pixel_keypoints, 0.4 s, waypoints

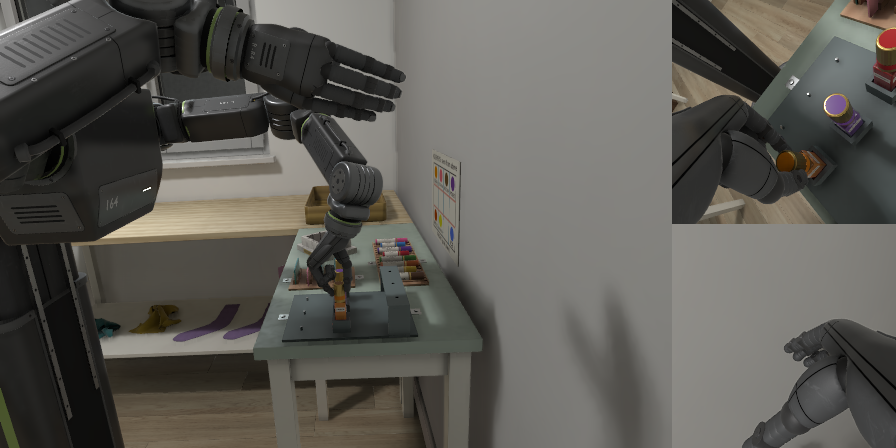R 25 -158 426, 75 -2 66, 60 45 -67, 81, tips 13 -10 103, 18 89 104, 3 90 105, -11 90 102, -24 88 86. L 4 119 759, 33 92 20, 92 -27 -29, 8, tips 15 -25 104, 13 -53 105, 5 -37 56, -8 -34 50, -18 -34 45. Base. Camera 398, -6 -96 -27

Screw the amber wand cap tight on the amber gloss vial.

R422223501495257501557287501 L481503509506593499496595501t498487496i502513496m500499497r500500498l500500498 B500500500
